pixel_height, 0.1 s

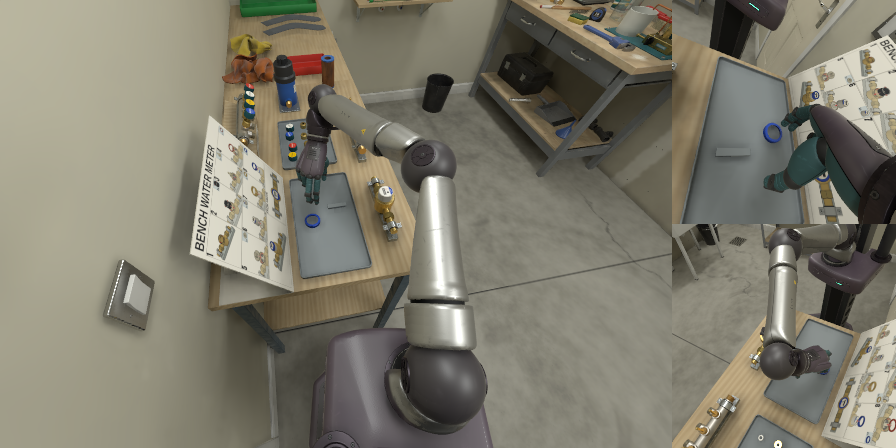R -50 597 540, 1 100 -1, -28 -1 -96, 81, tips 14 -1 124, 24 95 125, 6 95 125, -10 41 66, -21 39 59. Camera 688, 0 82 57, 100 0 0

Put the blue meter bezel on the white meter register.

R300202073500493501499t500500500i500500501m500501500r500500500l501499500
